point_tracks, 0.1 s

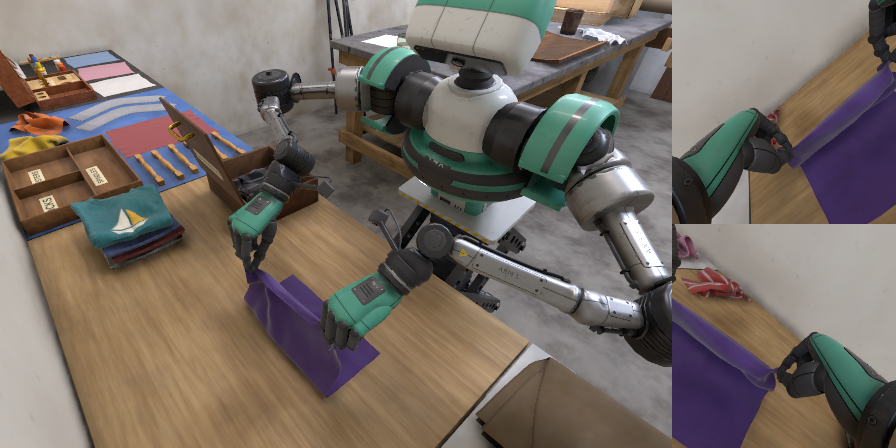R -158 79 732, -13 88 45, -62 28 -73, 0, tips 15 47 121, 16 55 124, 7 45 63, -10 43 56, -22 42 51. L -2 184 605, -25 81 54, 83 -11 55, 0, tips 16 -41 124, 19 -53 125, 6 -46 63, -11 -44 56, -22 -42 51. Base. Camera 641, 0 -78 -63
0: (255.6, 208.1, 0.678)
1: (257.7, 262.0, 0.739)
2: (249.6, 265.7, 0.725)
3: (0.015, 0.047, 0.121)
4: (0.016, 0.055, 0.124)
5: (0.007, 0.045, 0.063)
6: (-0.010, 0.043, 0.056)
7: (-0.022, 0.042, 0.051)
10: (354.9, 284.1, 0.540)
11: (339.2, 336.2, 0.610)
12: (328.8, 339.6, 0.599)
13: (0.016, -0.041, 0.124)
14: (0.019, -0.053, 0.125)
15: (0.006, -0.046, 0.063)
16: (-0.011, -0.044, 0.056)
17: (-0.022, -0.042, 0.051)
base: (0.000, 0.000, 0.000)

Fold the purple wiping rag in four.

0: (269.0, 208.4, 0.700)
1: (267.9, 261.5, 0.758)
2: (260.3, 264.8, 0.743)
3: (0.022, 0.080, 0.099)
4: (0.025, 0.018, 0.098)
6: (-0.010, 0.043, 0.055)
7: (-0.021, 0.041, 0.052)
10: (367.7, 281.0, 0.563)
11: (349.3, 332.8, 0.630)
12: (339.6, 335.8, 0.618)
13: (0.017, -0.061, 0.115)
14: (0.020, -0.035, 0.116)
17: (-0.021, -0.042, 0.051)
